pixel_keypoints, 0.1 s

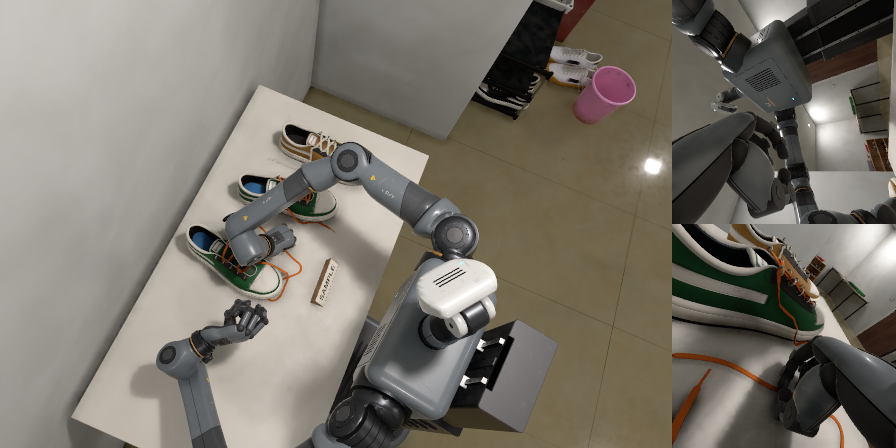R -169 57 1513, -10 33 94, 78 -55 28, 0, tips 18 39 108, 24 51 109, 6 44 75, -13 40 66. L -196 186 1241, 41 -81 41, -85 -17 50, 3, tips 17 -32 107, 25 -61 109, 6 -44 75, -13 -40 67. Base. Camera 1452, 11 -34 -93

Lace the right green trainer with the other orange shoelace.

R442508500t500501499i500498499m500500499r500500500 L393682500413611502422616499t499500500i500500500m500500500r500500500 B500500500
